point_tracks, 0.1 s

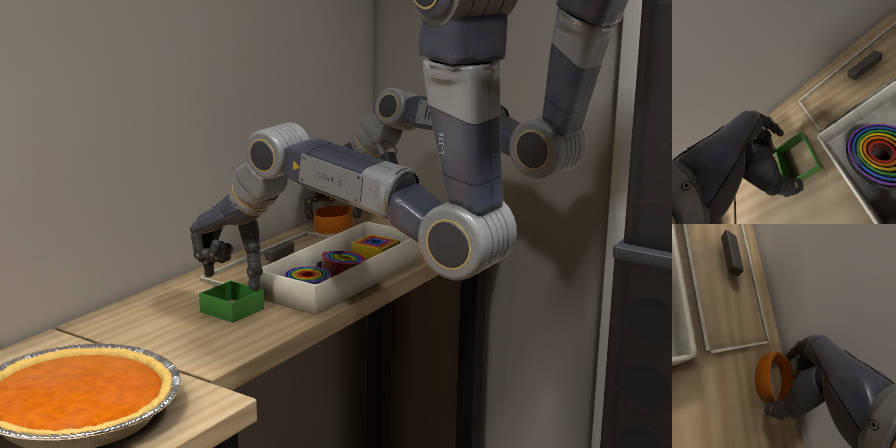R -5 -22 1968, -1 79 61, -100 2 -5, 47, tips 15 4 125, 15 89 125, 7 44 74, -10 41 66, -21 39 60. L -154 74 1585, 1 95 31, 78 18 -60, 50, tips 15 -2 124, 15 -92 125, 6 -44 74, -10 -40 66, -21 -39 60. Base. Camera 611, -1 -95 -31
0: (333.0, 156.5, 1.895)
1: (350.6, 210.6, 1.970)
2: (313.7, 211.4, 1.967)
3: (0.015, 0.004, 0.125)
4: (0.015, 0.089, 0.125)
5: (0.007, 0.044, 0.074)
6: (-0.010, 0.041, 0.066)
7: (-0.021, 0.039, 0.060)
10: (226.8, 194.9, 1.548)
11: (247.7, 278.6, 1.564)
12: (212.9, 268.5, 1.605)
13: (0.015, -0.002, 0.124)
14: (0.015, -0.092, 0.125)
15: (0.006, -0.044, 0.074)
16: (-0.010, -0.040, 0.066)
17: (-0.021, -0.039, 0.060)
base: (0.000, 0.000, 0.000)

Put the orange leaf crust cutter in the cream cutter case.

0: (333.1, 156.5, 1.895)
1: (345.8, 210.7, 1.970)
2: (318.5, 211.3, 1.967)
3: (0.015, 0.011, 0.125)
4: (0.015, 0.080, 0.125)
5: (0.007, 0.043, 0.072)
6: (-0.010, 0.041, 0.064)
7: (-0.021, 0.039, 0.058)
10: (226.7, 194.9, 1.548)
11: (247.8, 278.6, 1.564)
12: (212.8, 268.4, 1.606)
16: (-0.010, -0.040, 0.065)
